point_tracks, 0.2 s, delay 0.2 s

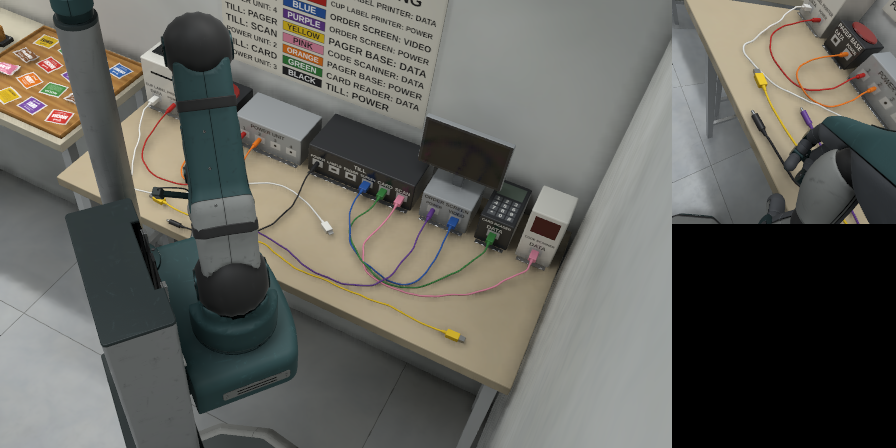R -298 21 1487, -18 85 49, -2 -50 87, 18, tips 17 22 106, 17 68 107, 6 43 74. Base. Camera 2039, 6 -67 -74
0: (200.6, 183.7, 1.429)
1: (194.6, 237.6, 1.471)
2: (197.4, 228.5, 1.504)
3: (0.017, 0.022, 0.106)
4: (0.017, 0.068, 0.107)
5: (0.006, 0.043, 0.074)
base: (0.000, 0.000, 0.000)

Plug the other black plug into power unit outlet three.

0: (212.7, 184.0, 1.459)
1: (192.8, 222.1, 1.530)
2: (198.9, 211.7, 1.555)
3: (0.017, 0.024, 0.106)
4: (0.018, 0.067, 0.107)
5: (0.006, 0.044, 0.074)
base: (0.000, 0.000, 0.001)
